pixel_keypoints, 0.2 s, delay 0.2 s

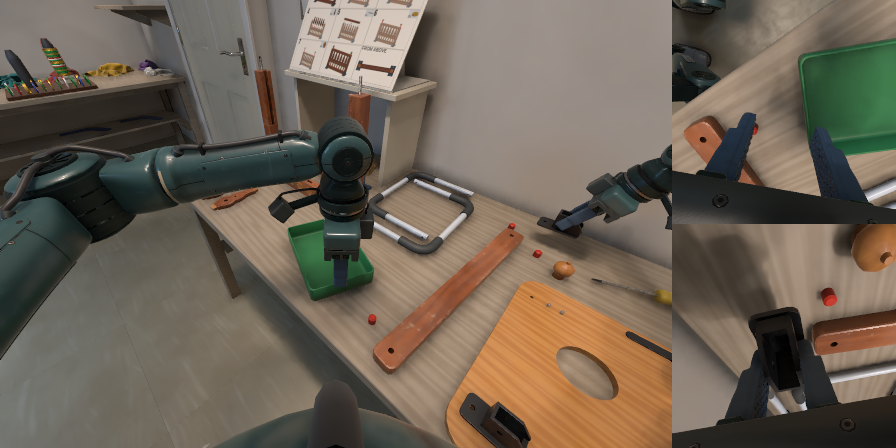R 521 -8 593, -28 48 83, -73 45 -51, 25. L 7 71 444, -1 77 64, 2 -64 77, 49. Base. Head 0 40. Camera 459, 0 -77 -64

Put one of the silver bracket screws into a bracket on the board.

R780433458714486438715494453 L505476500 B500500500
